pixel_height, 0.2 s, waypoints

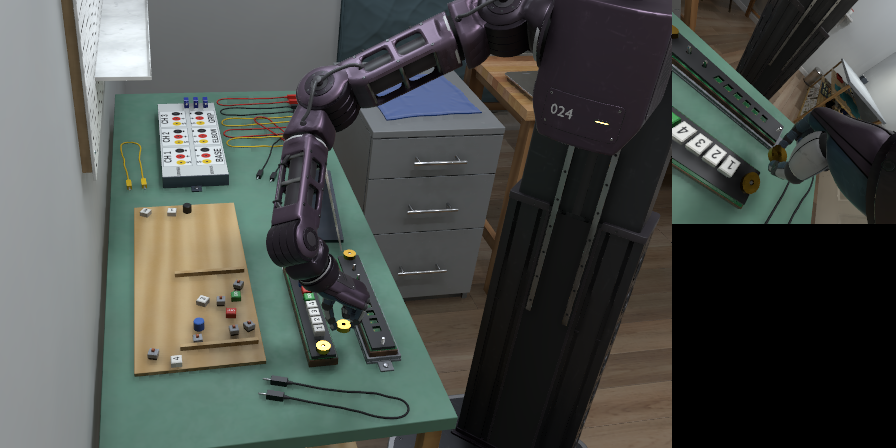R 74 814 960, 0 100 -1, 97 0 22, 11, tips 13 23 104, 13 54 105, 5 38 53, -9 35 47, -18 35 43. Base. Camera 896, 4 54 84, 100 -7 0

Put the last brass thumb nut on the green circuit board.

R364322083500460500489t502515496i502485495r500500500l501499500 B500500500
